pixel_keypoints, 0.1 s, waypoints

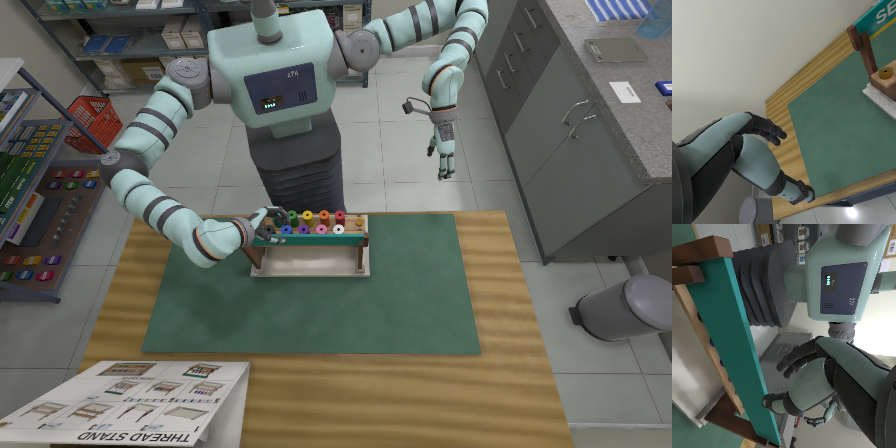R -127 16 737, 67 35 65, 2 -89 46, 34, tips 12 16 105, 18 62 105, 3 62 105. L 265 -157 805, 5 47 88, -26 -85 47, 68, tips 12 1 105, 18 -79 105, 3 -79 105. Base. Camera 913, -5 -48 -88

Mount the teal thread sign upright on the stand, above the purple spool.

R386460480431507480433474485t500500500i500500500m500500500 L611359500591390502606430497t500501500i500500500m500500500 B500500500
